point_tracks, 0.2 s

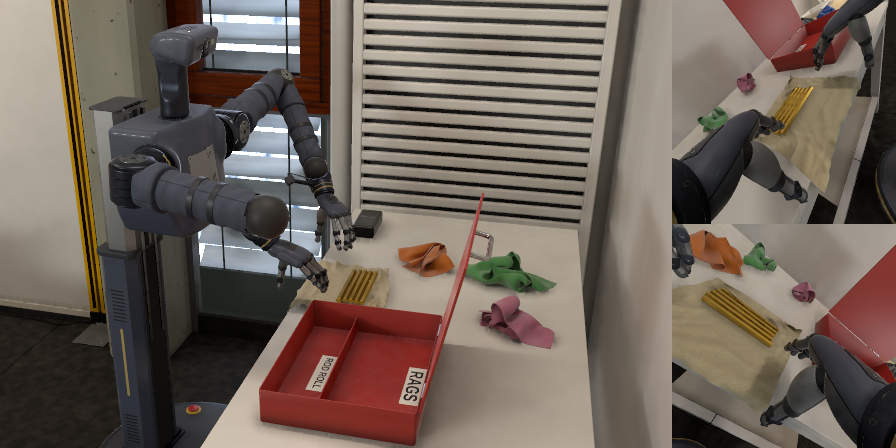R -85 154 1986, 13 91 39, 97 -4 -23, 96, tips 15 -12 123, 21 105 124, 4 106 125, -13 107 121, -28 104 102. L -17 51 2210, -4 99 16, -59 -16 79, 96, tips 15 12 123, 21 -101 126, 4 -106 125, -12 -107 122, -27 -102 104. Base. Camera 1747, 0 -93 -38
0: (294.0, 240.9, 1.940)
1: (279.4, 284.4, 2.000)
2: (323.5, 283.2, 1.973)
3: (0.015, -0.012, 0.123)
4: (0.021, 0.105, 0.124)
5: (0.004, 0.106, 0.125)
6: (-0.013, 0.107, 0.121)
7: (-0.028, 0.104, 0.102)
10: (330.6, 198.9, 2.190)
11: (317.0, 237.7, 2.256)
12: (341.1, 244.9, 2.164)
13: (0.015, 0.012, 0.123)
14: (0.021, -0.101, 0.126)
15: (0.004, -0.106, 0.125)
16: (-0.012, -0.107, 0.122)
17: (-0.027, -0.102, 0.104)
base: (0.000, 0.000, 0.000)

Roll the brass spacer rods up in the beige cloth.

0: (295.6, 240.7, 1.938)
1: (279.8, 284.1, 1.997)
2: (324.3, 283.2, 1.973)
3: (0.015, -0.012, 0.124)
4: (0.021, 0.106, 0.124)
6: (-0.012, 0.107, 0.121)
7: (-0.028, 0.105, 0.102)
10: (333.8, 198.6, 2.189)
11: (320.7, 236.6, 2.259)
12: (342.8, 245.0, 2.164)
14: (0.021, -0.106, 0.123)
17: (-0.028, -0.104, 0.102)
